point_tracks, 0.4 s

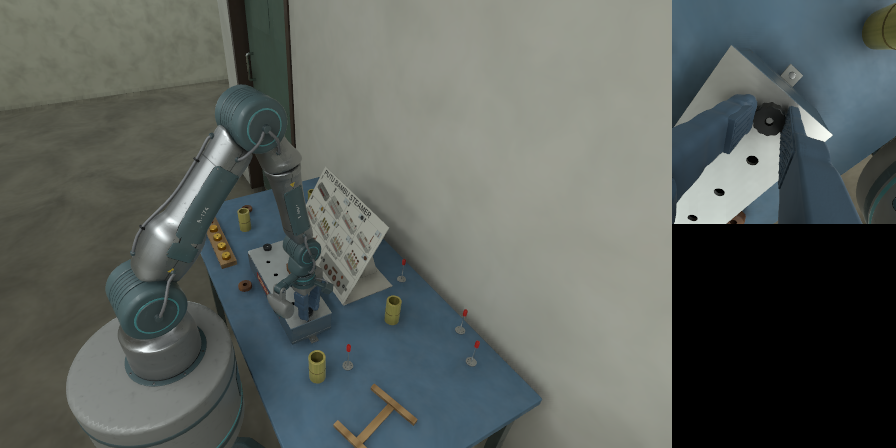R -90 258 1193, -2 80 59, -60 47 -65, 27. Base. Camera 1009, 1 -80 -60
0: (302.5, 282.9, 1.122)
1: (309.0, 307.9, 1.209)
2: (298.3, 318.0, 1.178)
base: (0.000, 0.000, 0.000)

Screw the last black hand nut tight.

0: (301.1, 282.1, 1.124)
1: (305.7, 310.5, 1.201)
2: (299.6, 313.3, 1.192)
